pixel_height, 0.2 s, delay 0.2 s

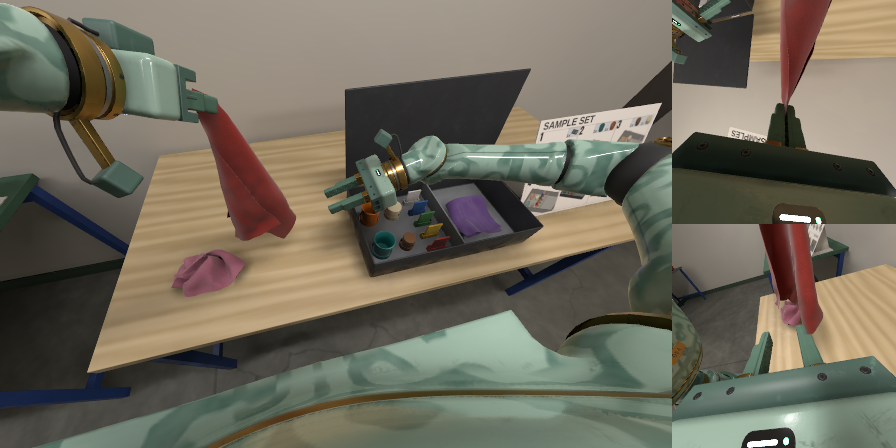R -7 361 314, -92 33 -21, -22 1 98, 35. L -176 154 304, 22 57 79, -97 0 26, 2. Base. Head -14 55. Camera 605, 0 82 57, 100 0 0

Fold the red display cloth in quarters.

R324201243500500499500 L203103451500500500498 B500500500
